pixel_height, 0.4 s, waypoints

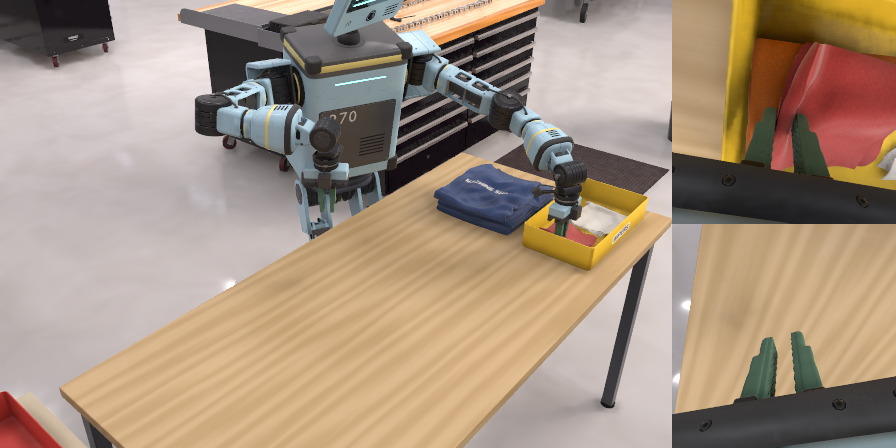R -43 892 1601, -1 100 1, 99 1 -12, 16. L 639 1087 1740, 1 100 0, 67 -1 74, 18. Base. Camera 1138, -1 51 86, 100 2 0

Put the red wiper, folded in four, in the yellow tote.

R326206246 L562208137500501500500 B500500500
